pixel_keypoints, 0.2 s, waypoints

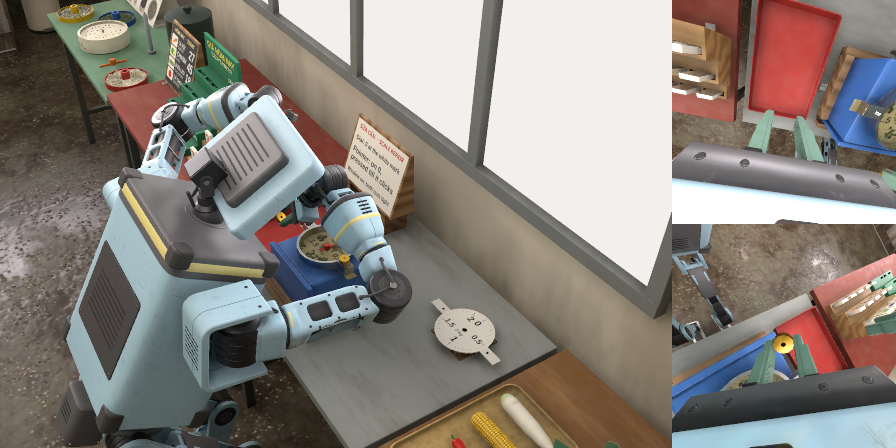R -133 -19 1858, -55 39 74, -16 -92 36, 26. L -177 -149 2020, 3 78 62, 49 53 -69, 30. Base. Camera 1397, -2 -78 -62

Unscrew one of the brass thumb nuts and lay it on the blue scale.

R453447514443500512442491510 L431362500 B500500500
